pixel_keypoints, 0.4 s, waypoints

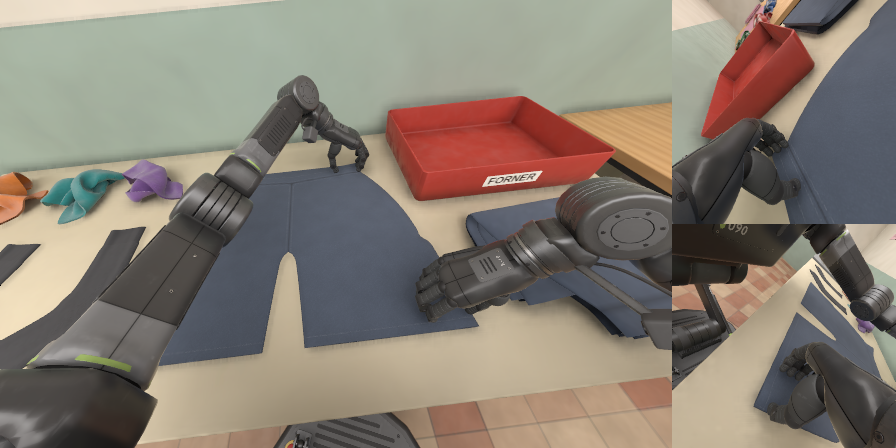R 189 141 365, 5 65 76, -99 11 -3, 50, tips 15 15 124, 21 79 126, 4 79 125, -12 80 122, -28 82 109. L 32 -162 640, 5 57 82, -99 11 -2, 49, tips 15 -15 124, 21 -79 126, 4 -79 125, -12 -80 122, -28 -82 109. Base. Head 14 35. Camera 400, -6 -65 -76

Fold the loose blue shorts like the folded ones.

R644578516632626510594632512t500501500i500500500m500501500r500500500 L510360505496418505523415506t499501500m500500500r500500500 B500500500 E500501
